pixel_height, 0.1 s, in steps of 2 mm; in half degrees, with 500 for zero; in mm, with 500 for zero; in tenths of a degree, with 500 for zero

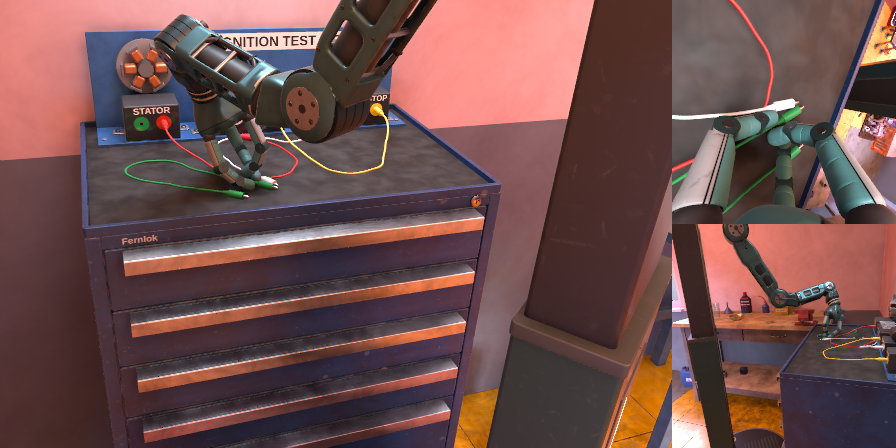R -111 439 990, 48 87 -13, 19 -24 -95, 13, tips 0 -17 152, -10 -6 134, -14 8 153. Base. Camera 1418, 2 47 88, 100 -5 0

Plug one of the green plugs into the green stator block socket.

R257178488499500499504t500500500i501500501m495503498 B500500500
